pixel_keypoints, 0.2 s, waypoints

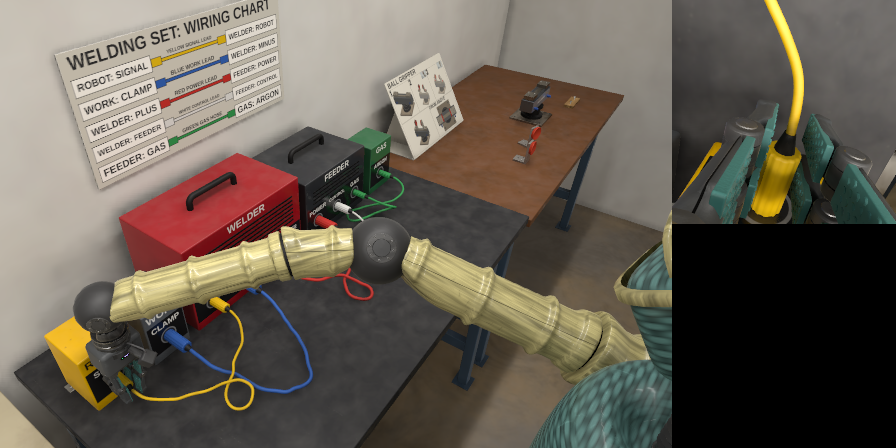R -412 319 1023, -6 77 63, -59 48 -64, 21. Base. Camera 932, 0 -80 -60

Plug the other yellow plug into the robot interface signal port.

R281682500297733493289744506 B500500500
